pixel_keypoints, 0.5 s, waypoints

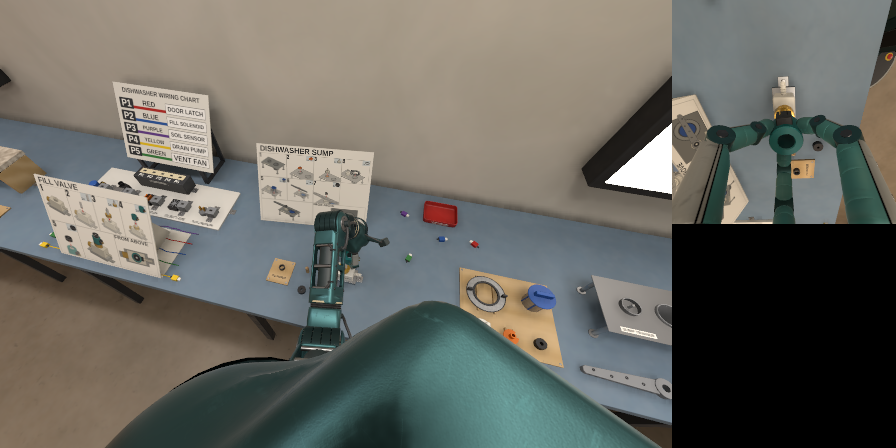R 42 97 844, 0 58 82, -73 56 -39, 30, tips 0 -21 152, 22 13 152, -20 11 151. Base. Head -49 54. Camera 1716, 0 -58 -81

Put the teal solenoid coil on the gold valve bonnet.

R509518527512543521504554527t500516492i479488490m518490490 B500500500
